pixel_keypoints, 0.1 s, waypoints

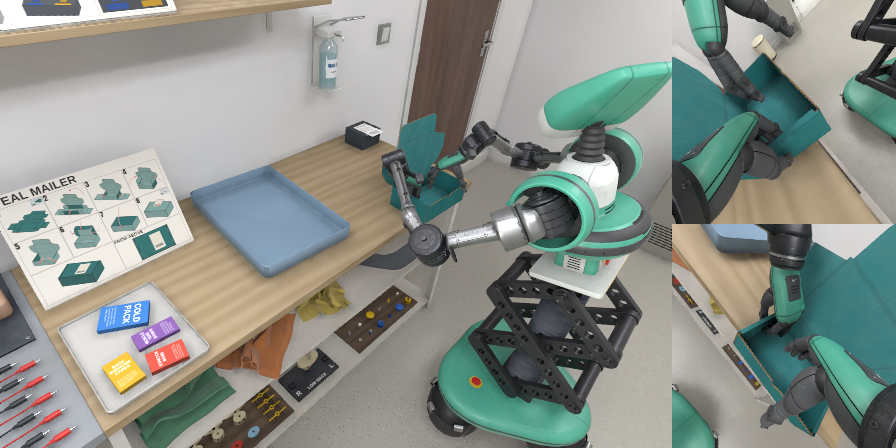R 384 -127 1442, 11 83 54, -90 -15 42, 96, tips 15 -12 123, 21 106 124, 4 107 125, -13 107 121, -28 103 103. L 252 -67 1467, -11 82 56, -78 28 -56, 5, tips 15 -40 123, 21 -61 125, 4 -61 124, -13 -59 121, -27 -59 109. Base. Camera 1643, 5 -79 -61

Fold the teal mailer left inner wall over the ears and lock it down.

R601400468617454460586449465t500500500i500500500m500500500r500500500l500501499 L576427501569473503571471499t499491497i499509497m500501499r500501499l500500500 B500500500
